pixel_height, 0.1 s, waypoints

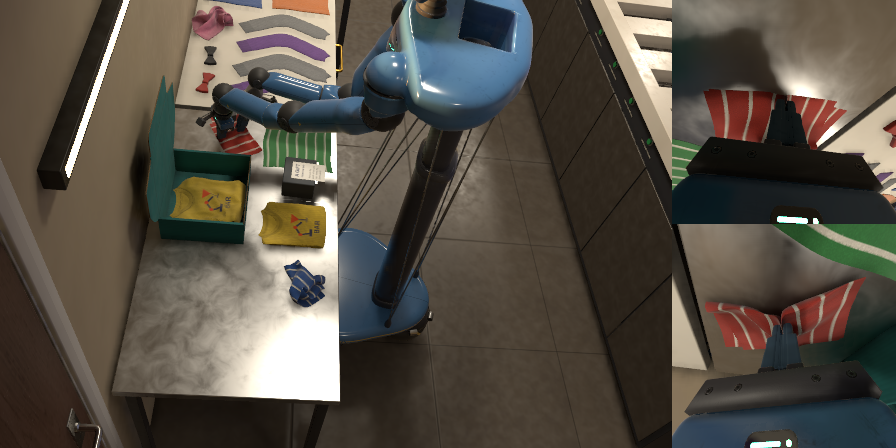R -137 1604 1653, -26 96 -10, 49 4 -87, 2. L -201 1612 1617, -6 98 17, -48 -18 86, 2. Base. Camera 1653, 10 79 61, 99 -13 0

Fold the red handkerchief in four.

R239124062502500500499 L220129060499500495499 B500500500
